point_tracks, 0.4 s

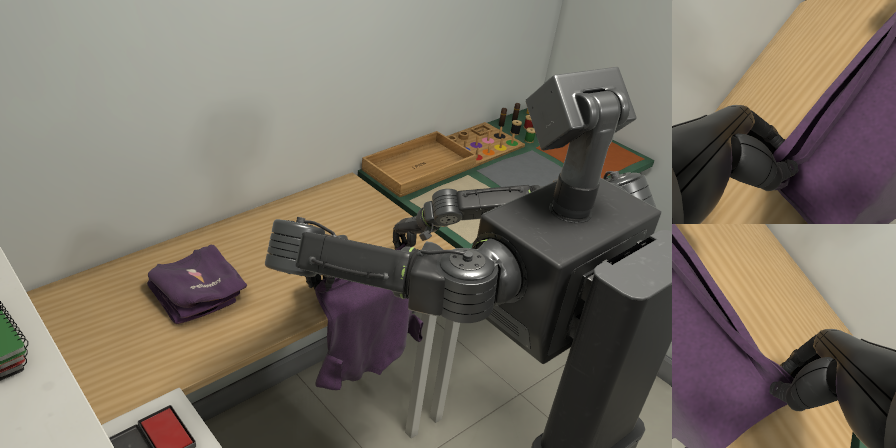R 174 70 1840, -4 81 59, -79 -38 48, 0, tips 14 37 103, 17 49 106, 3 47 105, -10 41 102, -23 43 92. L -25 151 1718, -3 81 59, 35 56 -75, 0, tips 13 -34 103, 16 -46 105, 3 -45 104, -10 -42 103, -23 -44 92. Base. Camera 1181, 3 -81 -59
0: (406.9, 212.1, 1.769)
1: (405.8, 251.5, 1.836)
2: (399.3, 248.4, 1.845)
3: (0.014, 0.037, 0.103)
4: (0.017, 0.049, 0.106)
5: (0.003, 0.047, 0.105)
6: (-0.010, 0.041, 0.102)
7: (-0.023, 0.043, 0.092)
10: (326.0, 246.2, 1.648)
11: (326.1, 288.0, 1.711)
12: (323.3, 282.8, 1.726)
13: (0.013, -0.034, 0.103)
14: (0.016, -0.046, 0.105)
15: (0.003, -0.045, 0.104)
16: (-0.010, -0.042, 0.103)
17: (-0.023, -0.044, 0.092)
base: (0.000, 0.000, 0.000)

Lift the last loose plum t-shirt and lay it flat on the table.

0: (407.1, 212.0, 1.769)
1: (405.9, 251.5, 1.835)
2: (399.4, 248.4, 1.845)
3: (0.015, 0.052, 0.096)
4: (0.016, 0.035, 0.101)
5: (0.004, 0.042, 0.103)
10: (326.0, 246.3, 1.648)
11: (326.0, 288.0, 1.711)
12: (323.3, 282.8, 1.726)
13: (0.015, -0.050, 0.096)
14: (0.016, -0.036, 0.100)
15: (0.003, -0.043, 0.102)
16: (-0.010, -0.043, 0.103)
base: (0.030, 0.000, 0.000)
